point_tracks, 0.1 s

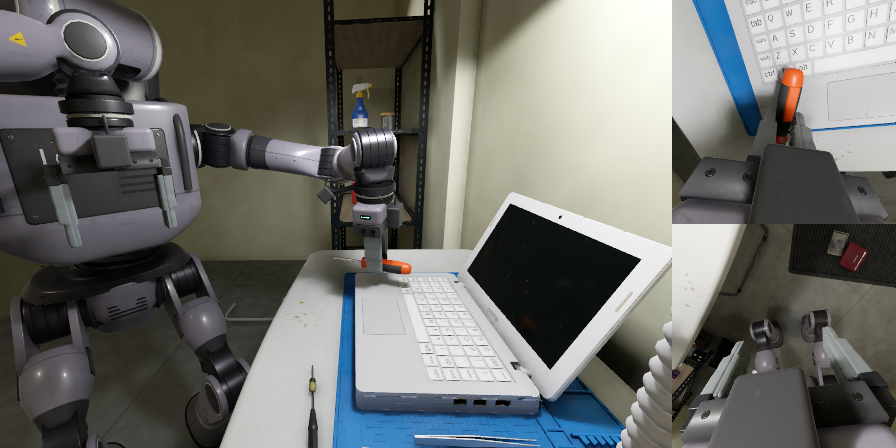R -276 3 396, 3 96 28, -75 20 -63, 94. L 77 70 565, 8 92 38, -43 38 -82, 21. Camera 298, -3 -96 -28
0: (102.4, 129.5, 0.363)
1: (171.9, 216.9, 0.432)
2: (67.8, 235.3, 0.360)
10: (373.9, 199.4, 0.519)
11: (372.4, 265.8, 0.548)
12: (379.3, 255.2, 0.582)

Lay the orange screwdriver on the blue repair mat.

0: (102.5, 129.3, 0.363)
1: (171.9, 216.8, 0.432)
2: (67.7, 235.1, 0.360)
10: (382.3, 196.6, 0.541)
11: (382.3, 257.8, 0.579)
12: (383.7, 252.8, 0.597)
